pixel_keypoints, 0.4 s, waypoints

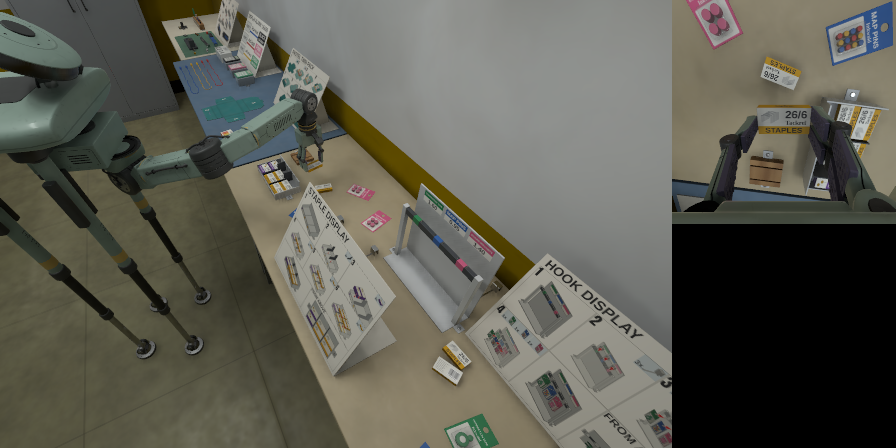R -92 -240 1242, 6 68 73, -82 45 -35, 64. Base. Camera 847, -2 -68 -73

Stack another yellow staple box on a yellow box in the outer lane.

R458370488469401495459418484 B500500500
